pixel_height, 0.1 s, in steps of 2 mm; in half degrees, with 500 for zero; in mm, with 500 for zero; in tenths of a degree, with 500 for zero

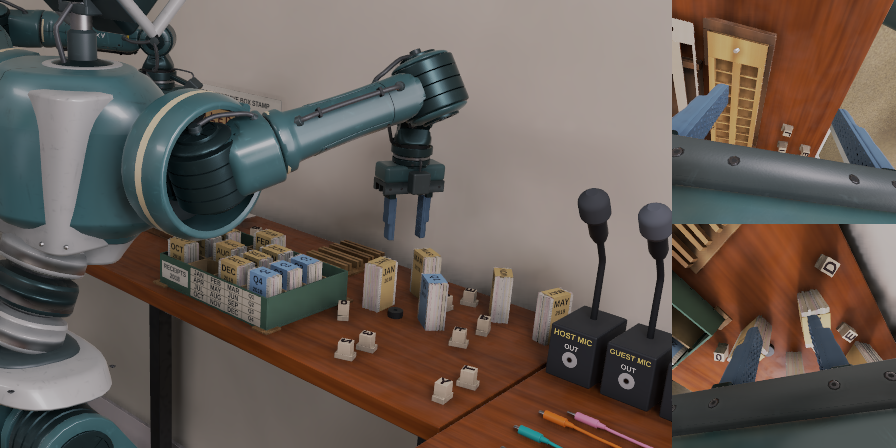R 144 462 1435, 0 100 0, 92 1 38, 49. L -319 391 1633, -1 100 0, -67 -1 -74, 110. Base. Camera 1377, 2 30 95, 100 -5 0

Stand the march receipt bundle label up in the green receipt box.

R426234455500508499500 L156149493 B500500500
